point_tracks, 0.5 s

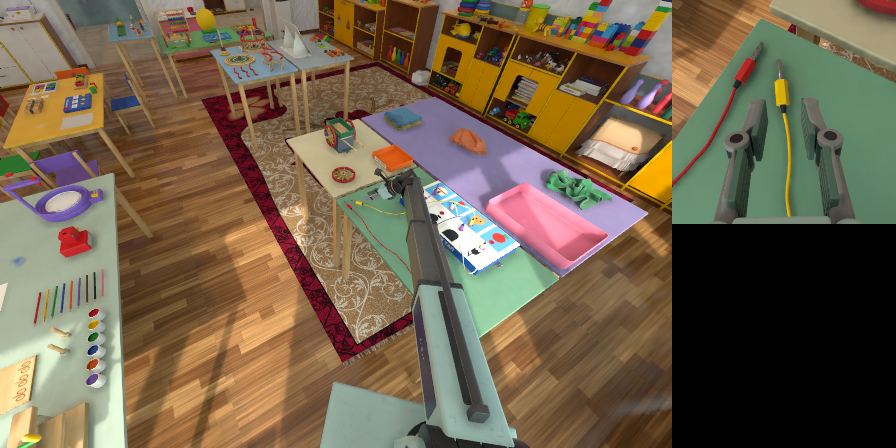R 156 -132 1273, -64 19 74, 48 -66 58, 28. Base. Camera 944, 0 -66 -75
0: (388.2, 187.7, 1.184)
1: (366.0, 198.0, 1.259)
2: (370.2, 191.9, 1.287)
base: (0.000, 0.000, 0.000)

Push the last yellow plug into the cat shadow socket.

0: (381.9, 191.7, 1.222)
1: (360.6, 202.2, 1.294)
2: (364.2, 196.0, 1.323)
base: (0.000, 0.000, -0.001)
